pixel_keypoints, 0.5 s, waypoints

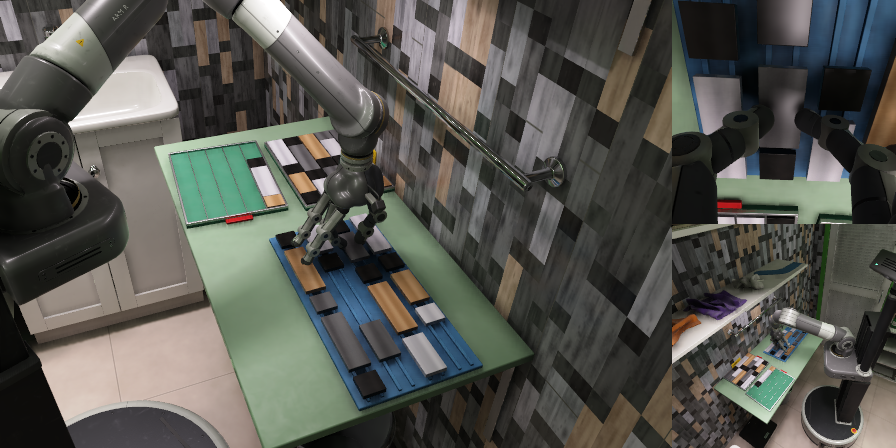R 31 27 1212, -4 79 61, -92 22 -33, 17, tips 0 -21 176, 30 107 170, 0 20 178, -30 106 172. Base. Camera 818, 3 -79 -62

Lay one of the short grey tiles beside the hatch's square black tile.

R498411532500482528491485532t500511495i500492505m500481492r500502499 B500500500
